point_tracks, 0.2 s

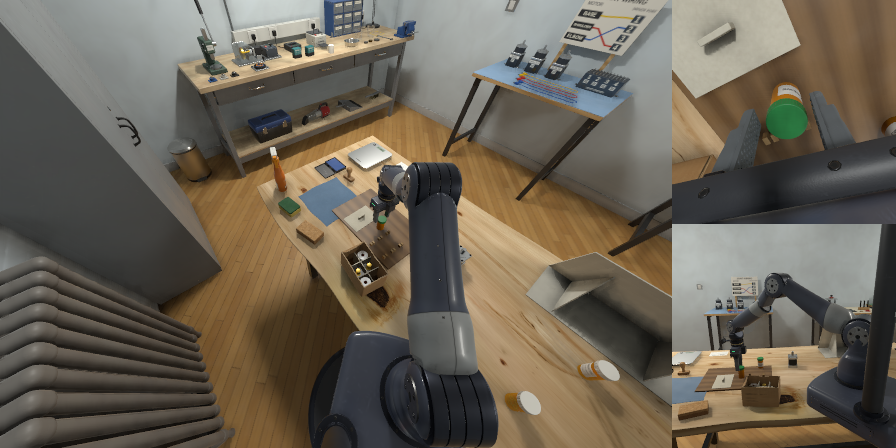R 191 -30 948, 0 61 79, 88 -38 29, 49. Base. Camera 810, 0 -61 -79
0: (385.3, 195.8, 0.853)
1: (373.4, 218.9, 0.938)
2: (386.9, 212.8, 0.958)
base: (0.000, 0.000, 0.000)

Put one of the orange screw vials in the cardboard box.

0: (385.2, 195.8, 0.853)
1: (377.3, 217.1, 0.944)
2: (383.0, 214.5, 0.952)
base: (0.000, 0.000, 0.001)
